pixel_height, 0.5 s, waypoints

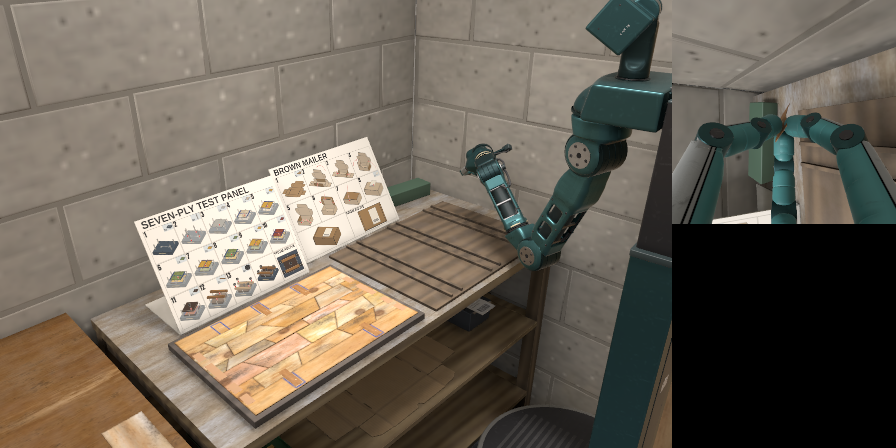R 428 692 1798, -3 58 82, -11 81 -58, 3, tips 0 -11 152, 8 5 152, -8 5 152. Base. Camera 867, -1 44 90, 100 3 0

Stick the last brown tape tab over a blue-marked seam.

R471169175500500500498t500501499i499500500m501500500 B500500607
